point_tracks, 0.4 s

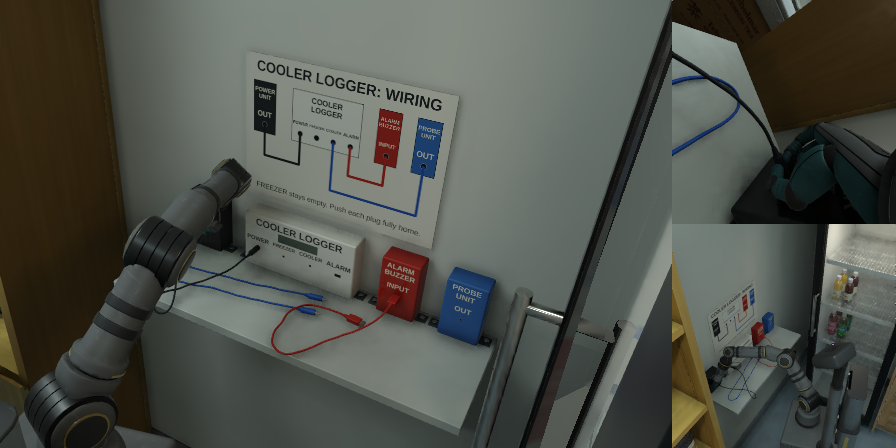R -302 18 1315, 4 65 76, -94 -23 24, 1, tips 18 29 90, 16 47 91, 6 38 53. Base. Camera 746, 7 -86 -51
0: (187.2, 194.1, 1.224)
1: (203.7, 232.1, 1.313)
2: (195.3, 229.9, 1.318)
3: (0.018, 0.029, 0.090)
4: (0.016, 0.047, 0.091)
5: (0.006, 0.038, 0.053)
base: (0.000, 0.000, 0.000)

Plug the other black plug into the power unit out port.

0: (188.0, 194.8, 1.224)
1: (205.2, 232.9, 1.312)
2: (195.2, 230.3, 1.319)
3: (0.018, 0.026, 0.090)
4: (0.016, 0.050, 0.092)
